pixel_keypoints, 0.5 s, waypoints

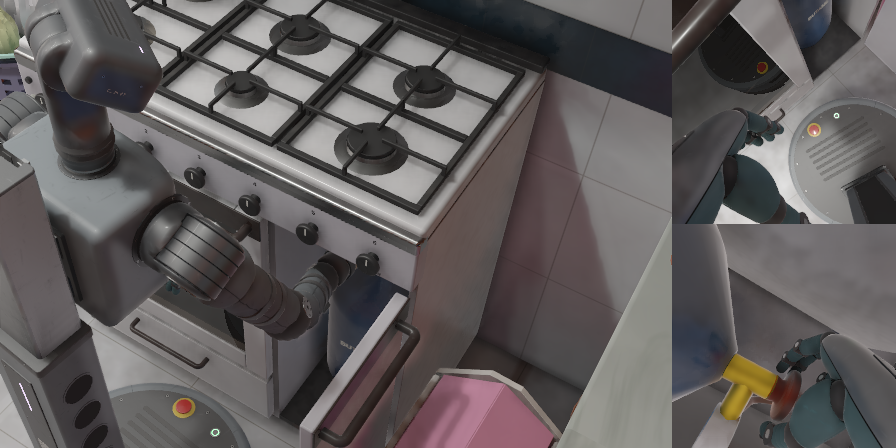R 122 22 1794, 94 -7 35, -29 -73 62, 55, tips 15 12 124, 24 81 125, 6 82 125, -10 40 66, -22 39 60. L -322 121 1584, -31 90 31, -51 12 -85, 96, tips 15 12 123, 21 -106 124, 4 -106 125, -13 -107 122, -28 -104 102. Camera 1917, 3 -66 -75

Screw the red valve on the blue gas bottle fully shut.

R514542488571531504550498497t500504500i500496500m500496500r500500500l500500500 L334510500t500500500m500500500
